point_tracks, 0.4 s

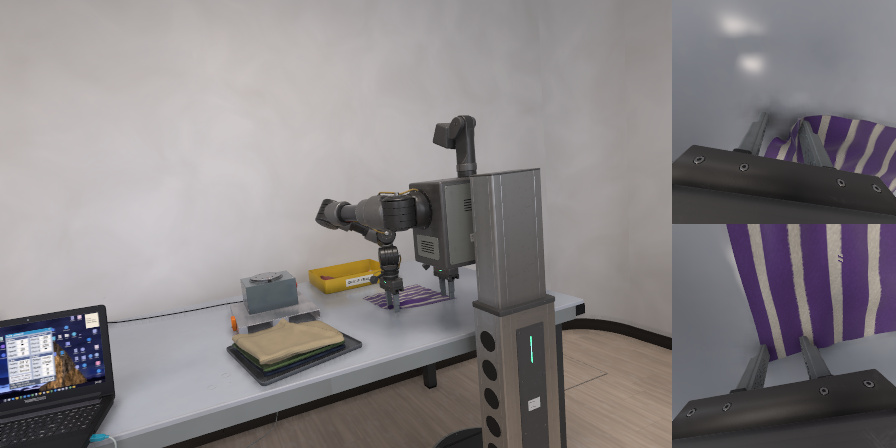R 466 293 1635, 11 99 11, -36 -6 93, 44. L 227 329 1547, 11 99 11, -36 -7 93, 44. Base. Camera 545, -11 -99 -12
0: (444.3, 265.2, 1.621)
1: (451.4, 295.0, 1.605)
2: (441.8, 291.4, 1.664)
10: (389.5, 276.8, 1.533)
11: (388.4, 304.2, 1.576)
12: (396.4, 308.5, 1.517)
base: (0.000, 0.000, 0.000)

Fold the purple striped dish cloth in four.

0: (442.5, 257.7, 1.625)
1: (449.7, 287.5, 1.607)
2: (439.8, 284.0, 1.669)
10: (388.2, 268.8, 1.535)
11: (386.8, 296.3, 1.580)
12: (395.3, 300.5, 1.518)
